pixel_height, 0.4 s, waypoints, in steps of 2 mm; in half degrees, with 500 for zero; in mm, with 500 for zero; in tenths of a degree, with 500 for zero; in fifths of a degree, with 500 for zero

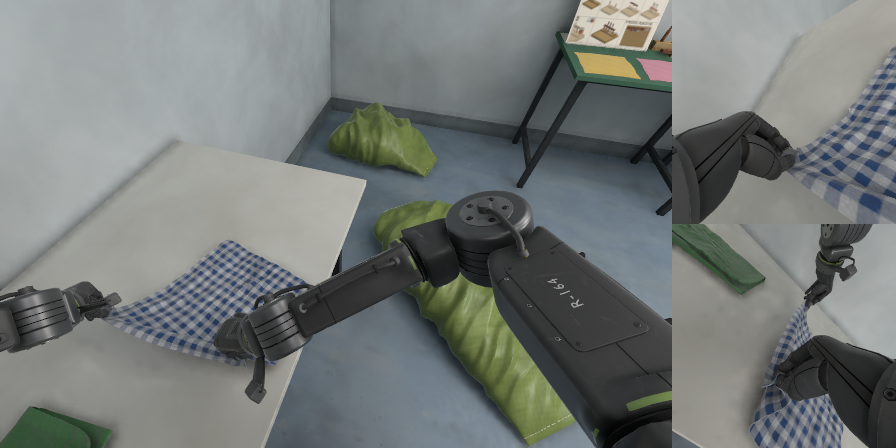R -169 573 185, 0 100 0, -95 0 32, 0, tips 12 43 101, 18 48 106, 3 48 106, -11 40 102, -24 42 92. L -463 573 268, -2 100 3, 59 4 -80, 0, tips 14 -37 102, 17 -48 106, 4 -45 103, -11 -42 103, -23 -43 92. Base. Head 0 49. Camera 1459, 0 75 66, 100 0 0

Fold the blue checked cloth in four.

R234357443500500500500t502505498i499489496m500494497r500501500l500500500 L095314442500500500500t500492497i500509497m500500501l500500500 B500500500
